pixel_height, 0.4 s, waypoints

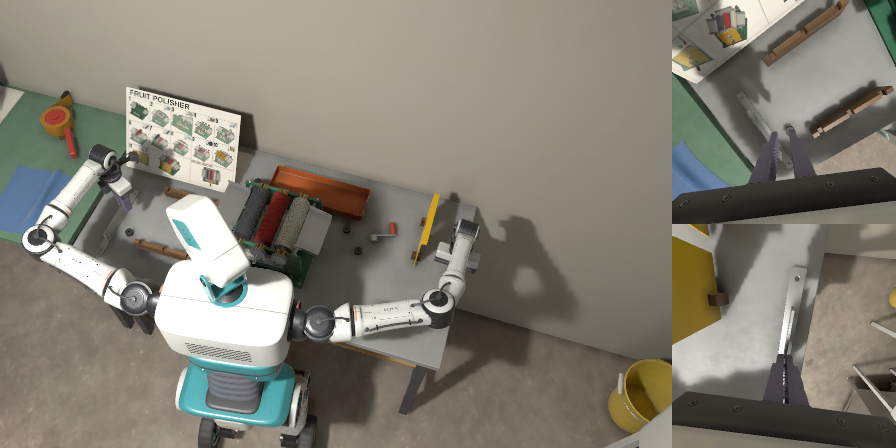R 390 1794 866, -10 97 -24, 94 1 -35, 3. L -656 1694 1105, -3 100 1, 74 3 -68, 20. Base. Camera 1832, 2 85 52, 100 -2 0

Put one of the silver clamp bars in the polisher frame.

R445286038500500500497 L108209096500453497500 B500500500
